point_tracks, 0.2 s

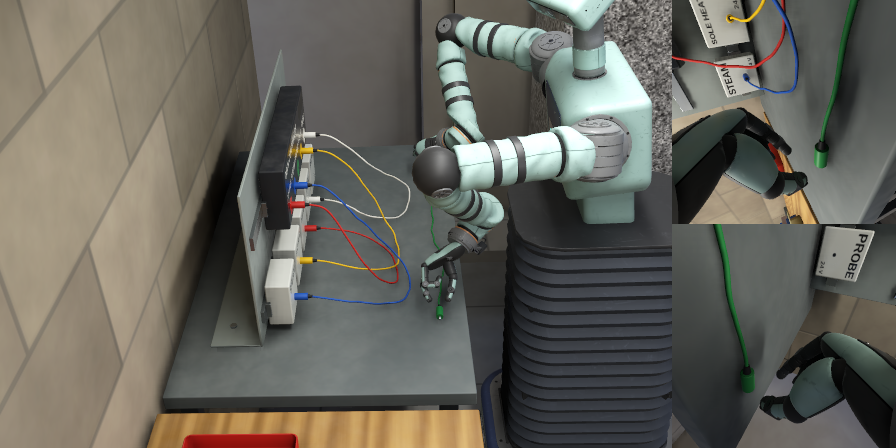R 245 -190 2237, 10 8 99, -100 2 10, 15, tips 13 20 104, 13 58 106, 5 36 63. L 213 151 1715, -1 94 -33, 99 -3 -10, 14, tips 13 -20 104, 13 -58 105, 5 -37 62. Base. Camera 1117, -7 -84 -54
0: (426.0, 144.9, 2.118)
1: (431.8, 152.6, 2.235)
2: (419.0, 152.9, 2.239)
3: (0.013, 0.020, 0.104)
4: (0.013, 0.058, 0.106)
5: (0.005, 0.036, 0.063)
10: (435.6, 240.7, 1.754)
11: (445.7, 295.6, 1.713)
12: (429.1, 295.8, 1.716)
13: (0.013, -0.020, 0.104)
14: (0.013, -0.058, 0.105)
15: (0.005, -0.037, 0.062)
base: (0.000, 0.000, 0.000)

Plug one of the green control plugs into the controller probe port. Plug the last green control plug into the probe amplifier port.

0: (426.2, 151.6, 2.129)
1: (432.0, 158.6, 2.246)
2: (419.2, 159.0, 2.249)
3: (0.014, 0.020, 0.104)
4: (0.013, 0.059, 0.106)
10: (436.5, 248.3, 1.763)
11: (445.9, 303.2, 1.723)
12: (429.5, 303.3, 1.726)
15: (0.005, -0.037, 0.061)
